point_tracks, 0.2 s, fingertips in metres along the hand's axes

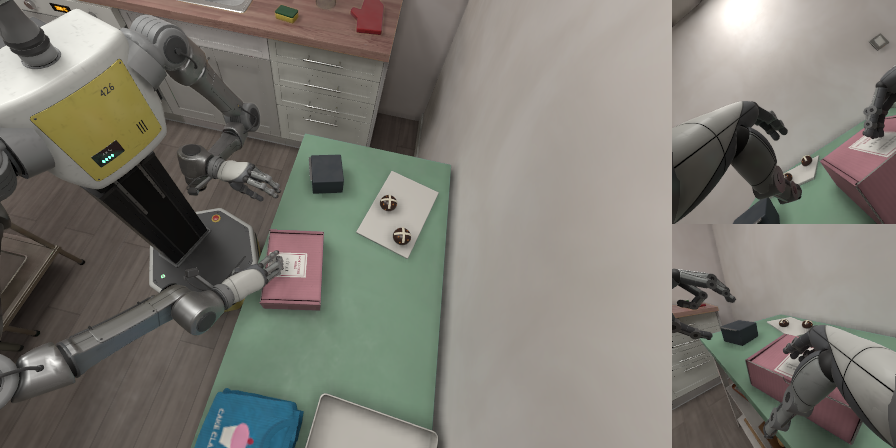R -230 111 913, -4 -24 97, 96 -28 -3, 104, tips 9 -10 133, 25 112 135, 6 113 135, -12 114 131. L -205 -84 928, 69 52 51, -66 16 73, 79, tips 11 -3 133, 26 -98 135, 7 -99 135, -11 -43 71. Base. Camera 976, 6 -45 -89
0: (246.3, 278.3, 0.796)
1: (235.5, 267.0, 0.914)
2: (276.1, 255.2, 0.911)
3 thumb: (0.009, -0.010, 0.133)
4 index: (0.025, 0.112, 0.135)
5 middle: (0.006, 0.113, 0.135)
6 ring: (-0.012, 0.114, 0.131)
10: (230.5, 170.2, 0.867)
11: (257.4, 198.4, 0.964)
12: (274.2, 190.6, 0.891)
13 thumb: (0.011, -0.003, 0.133)
14 index: (0.026, -0.098, 0.135)
15 middle: (0.007, -0.099, 0.135)
16 ring: (-0.011, -0.043, 0.071)
base: (0.000, 0.000, 0.000)

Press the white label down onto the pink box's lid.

0: (245.3, 279.6, 0.809)
1: (234.6, 268.1, 0.926)
2: (274.7, 256.4, 0.923)
3 thumb: (0.009, -0.009, 0.133)
5 middle: (0.006, 0.112, 0.135)
10: (230.4, 170.2, 0.867)
11: (257.3, 198.3, 0.964)
12: (274.1, 190.5, 0.891)
13 thumb: (0.010, -0.003, 0.133)
14 index: (0.026, -0.099, 0.135)
15 middle: (0.007, -0.098, 0.135)
16 ring: (-0.011, -0.043, 0.070)
